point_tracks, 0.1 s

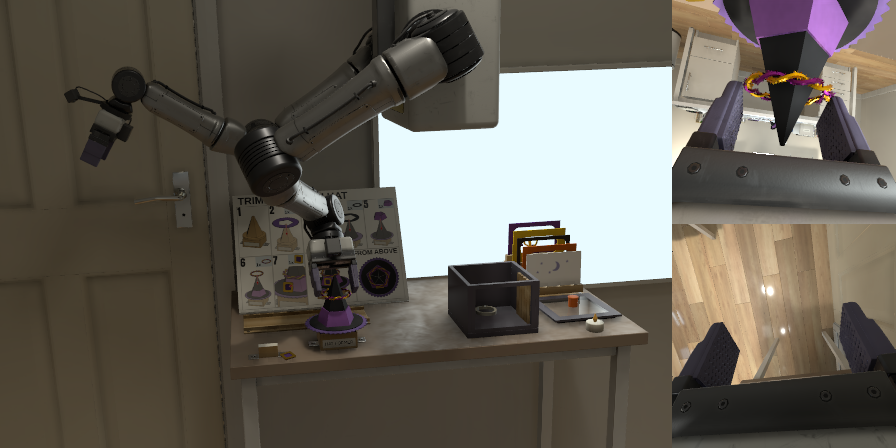R -532 -152 1673, -47 87 14, -12 -22 97, 94. L 0 133 1607, 16 90 -40, 98 -8 20, 69. Base. Camera 628, -3 -97 -23
0: (117.1, 105.3, 1.656)
1: (89.1, 157.6, 1.618)
2: (98.7, 150.7, 1.728)
10: (326.3, 234.5, 1.655)
11: (355.5, 283.8, 1.616)
12: (314.5, 288.0, 1.598)
base: (0.000, 0.000, 0.000)

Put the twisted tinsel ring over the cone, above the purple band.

0: (117.1, 105.3, 1.656)
1: (89.0, 157.6, 1.618)
2: (98.6, 150.7, 1.728)
10: (326.7, 240.8, 1.658)
11: (355.3, 290.3, 1.619)
12: (315.3, 294.4, 1.601)
